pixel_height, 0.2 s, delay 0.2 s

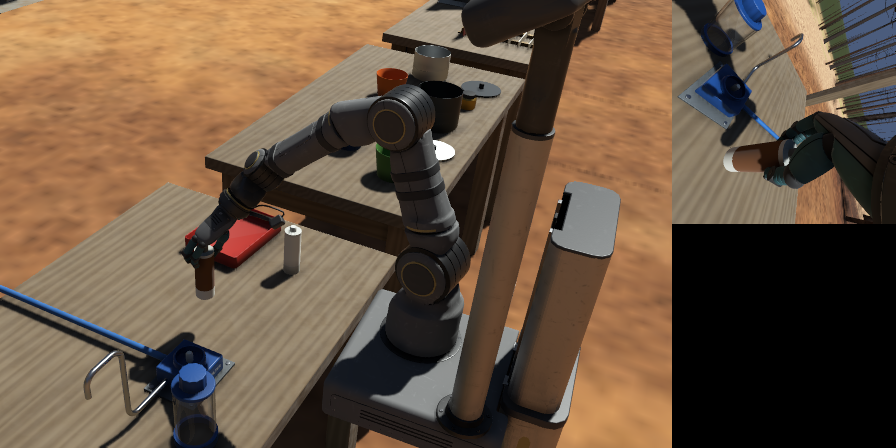R -199 828 1124, -24 94 24, -71 0 -70, 30, tips 12 17 104, 18 60 105, 4 59 105. Base. Camera 1003, 4 55 84, 100 -7 0

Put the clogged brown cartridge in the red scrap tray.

R216225169500534500485t502519496i499487497m500494498 B500500500
